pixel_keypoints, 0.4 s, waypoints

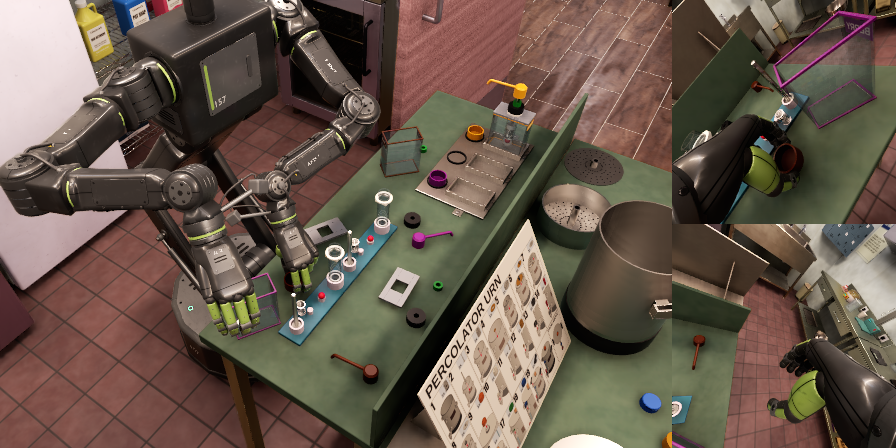R -156 141 972, 1 69 72, 47 64 -61, 50, tips 15 14 124, 21 79 125, 4 80 125, -12 80 122, -27 82 109. L -94 126 1317, 1 69 72, -50 -62 60, 39, tips 15 -19 124, 24 -73 125, 6 -73 125, -10 -40 58, -21 -40 53. Base. Camera 1066, -1 -69 -73

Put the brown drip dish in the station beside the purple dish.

R396555500397600502415650498t500501500i500500500m500500500r500501500l500500500 L452495457450542457460562463t501489498i499506499m500506498r499498498l500499498 B500500500
